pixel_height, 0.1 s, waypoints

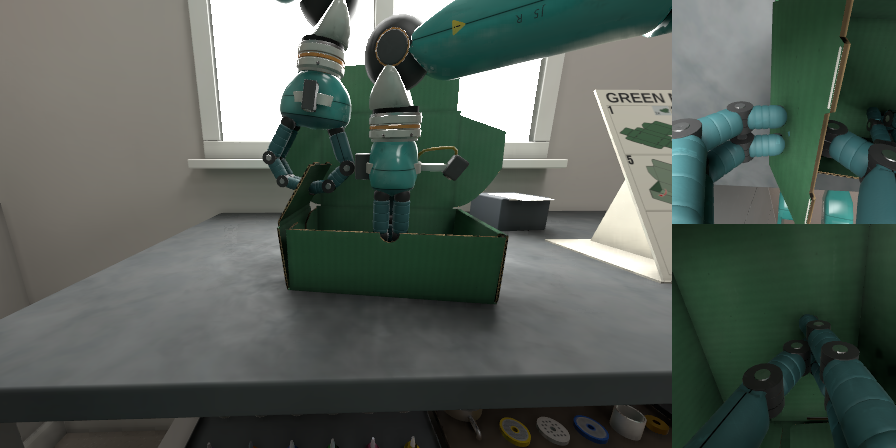R 73 122 343, 2 100 9, -20 10 -97, 0, tips 0 23 141, 12 20 157, -12 20 157. L -42 43 366, -15 99 2, 98 15 -13, 1, tips 0 11 130, 12 -6 129, -12 -7 129. Base. Camera 153, 0 23 97, 100 0 0

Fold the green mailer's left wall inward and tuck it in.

R389261018501500500500t500512491i500489497m500497501 L299196106499500499499t500487490i500510495m500510495 B500500500
